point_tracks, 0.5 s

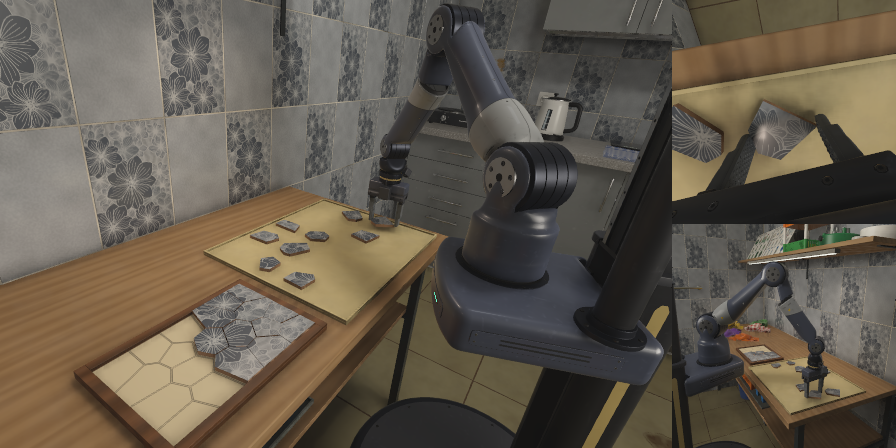R 147 -15 1146, -9 91 41, 90 25 -36, 72. Base. Camera 479, 8 -91 -41
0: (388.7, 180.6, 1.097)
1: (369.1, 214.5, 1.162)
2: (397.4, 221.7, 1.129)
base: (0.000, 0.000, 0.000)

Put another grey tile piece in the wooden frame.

0: (372.4, 175.8, 1.015)
1: (352.2, 214.5, 1.067)
2: (382.1, 218.0, 1.062)
